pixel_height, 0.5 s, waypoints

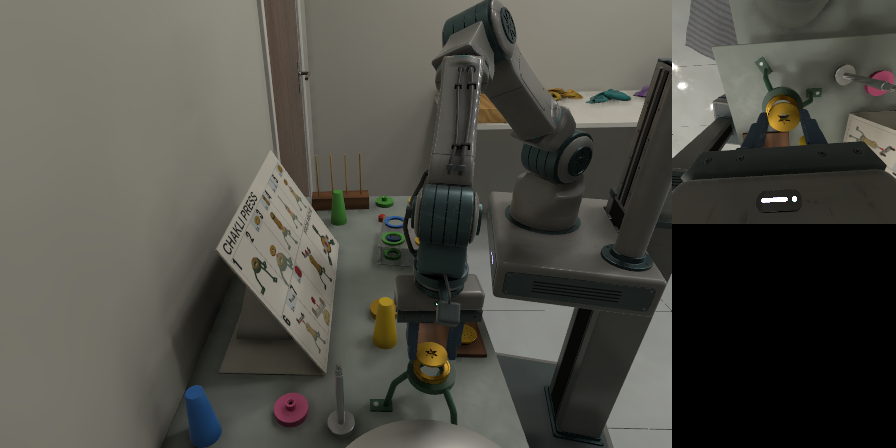R 123 476 452, 0 100 0, -100 0 2, 46. Base. Camera 607, -2 50 87, 100 4 0

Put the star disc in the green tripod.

R432359108500502500496 B500500500
